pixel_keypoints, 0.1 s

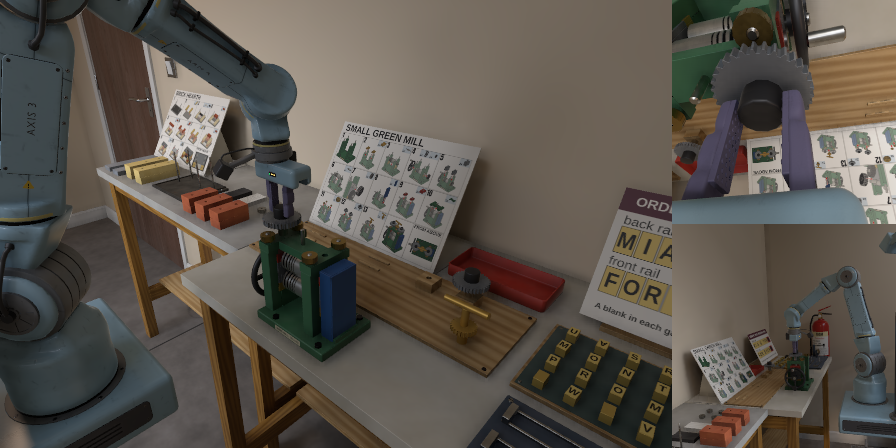R -109 -35 787, 1 90 43, -73 -29 62, 29. Base. Camera 1369, -1 -91 -42

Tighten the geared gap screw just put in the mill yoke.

R438373505445474504440463507 B500500500
